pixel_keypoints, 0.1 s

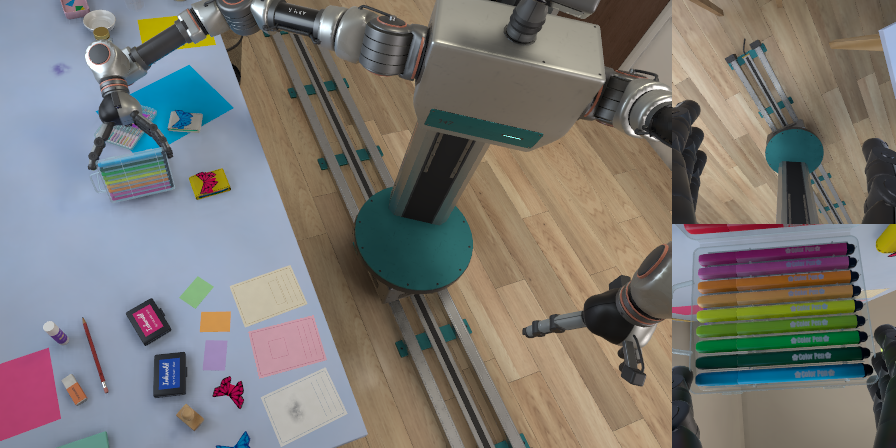R -457 -150 1177, 28 96 -9, 93 -25 27, 126, tips 0 -84 140, 23 78 145, 0 79 144, -23 78 144. L 379 183 816, -11 51 86, -98 -22 0, 126, tips 0 76 145, 23 -74 147, 0 -74 147, -23 -74 147. Base. Camera 1115, 11 -51 -86

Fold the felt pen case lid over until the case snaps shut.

R285323505264406503328388501t500519508i500500500m500467509r500499500 L785632500 B500500500
